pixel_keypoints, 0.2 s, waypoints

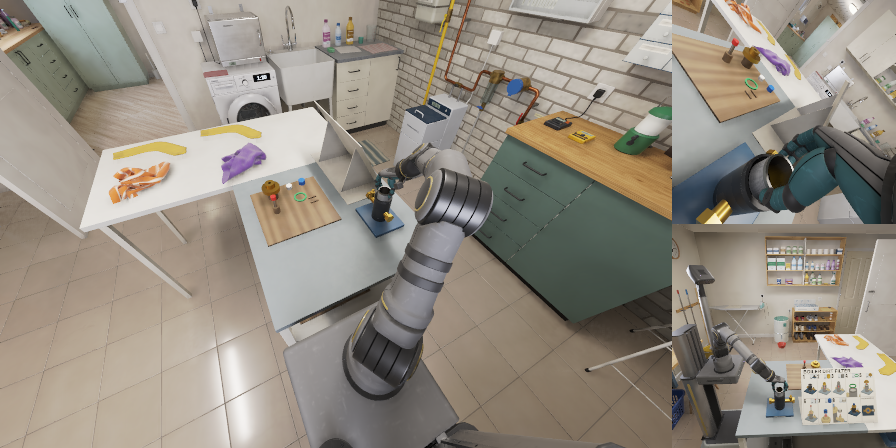R 172 -116 811, 1 64 77, -58 -62 52, 40, tips 13 13 105, 18 65 105, 3 65 106. Base. Head -26 50. Camera 695, 0 -64 -77

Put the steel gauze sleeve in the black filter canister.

R553411509551458513542447503t500505500i500497500m500498500 B500500500 E500500
